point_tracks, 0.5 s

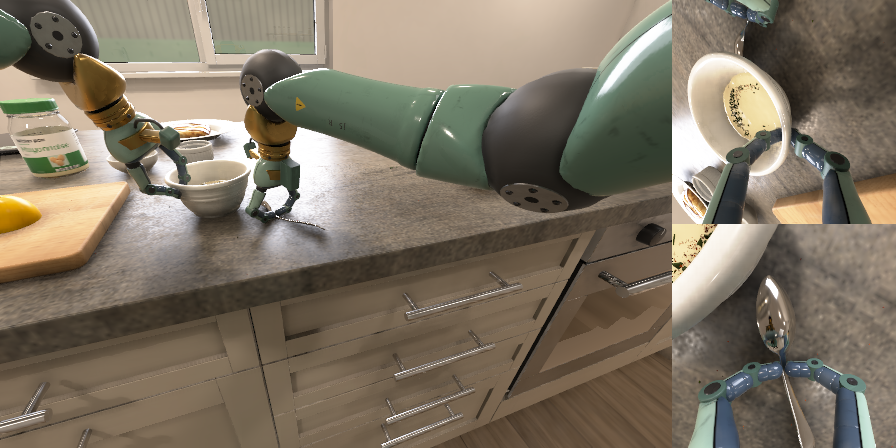R -86 -7 394, -12 79 60, 69 -37 63, 1, tips 0 -6 83, 0 6 83. L -198 -45 353, 18 60 78, -42 76 -49, 0, tips 0 6 96, 0 -3 96. Camera 191, 0 -86 -51
0: (273.3, 135.2, 0.322)
1: (268.0, 221.1, 0.388)
2: (280.3, 215.7, 0.401)
3: (0.000, -0.006, 0.083)
4: (0.000, 0.006, 0.083)
10: (98.3, 96.8, 0.260)
11: (172.4, 192.9, 0.348)
12: (183.4, 181.8, 0.358)
13: (0.000, 0.006, 0.096)
14: (0.000, -0.003, 0.096)

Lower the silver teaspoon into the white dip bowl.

0: (273.2, 133.9, 0.321)
1: (268.2, 220.3, 0.387)
2: (279.9, 215.2, 0.399)
3: (0.000, -0.005, 0.082)
4: (0.000, 0.001, 0.081)
10: (98.2, 96.5, 0.260)
11: (172.3, 192.8, 0.348)
12: (183.3, 181.7, 0.358)
13: (0.000, -0.009, 0.087)
14: (0.000, 0.019, 0.081)
